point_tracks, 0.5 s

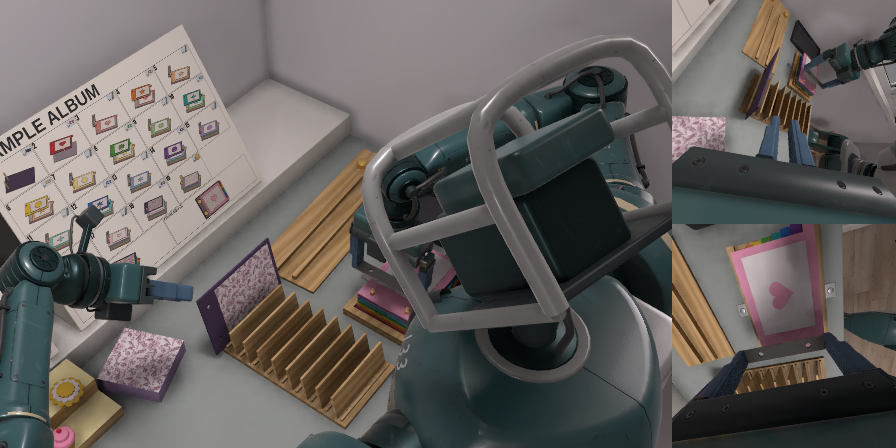R 81 79 1263, -1 70 71, 81 42 -40, 104. L -212 93 1119, 70 17 69, 71 -7 -70, 14. Base. Camera 1037, 0 -71 -70
0: (393.0, 219.4, 1.178)
1: (354.4, 257.1, 1.288)
2: (422.9, 293.6, 1.238)
10: (97.8, 281.6, 1.035)
11: (185.0, 291.9, 1.107)
12: (170.6, 292.3, 1.131)
base: (0.000, 0.000, 0.000)

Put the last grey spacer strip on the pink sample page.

0: (394.9, 232.3, 1.174)
1: (358.5, 270.8, 1.282)
2: (422.5, 305.3, 1.235)
10: (97.5, 281.2, 1.035)
11: (184.7, 291.6, 1.107)
12: (170.3, 292.0, 1.130)
